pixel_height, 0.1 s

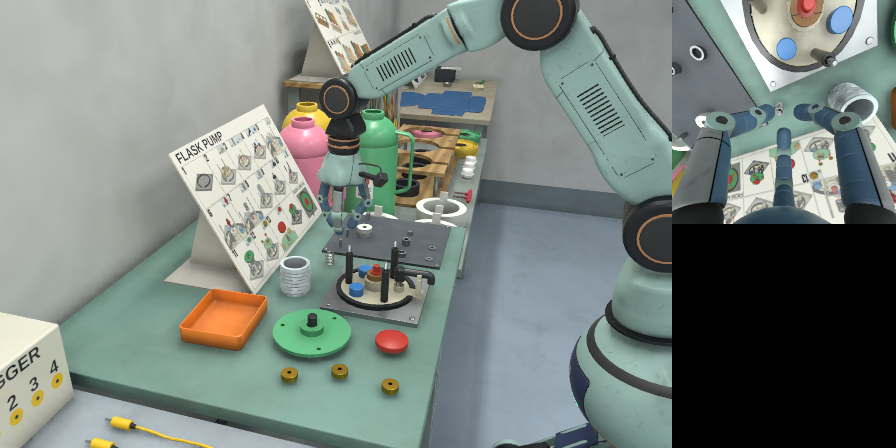R 17 462 1025, -1 100 1, -95 -1 -33, 25, tips 0 -20 146, 18 10 146, -17 10 146. Base. Camera 568, 1 41 91, 100 -1 0

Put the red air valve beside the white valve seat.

R356225118500500500494t500503499i496498499m505497499 B500500500
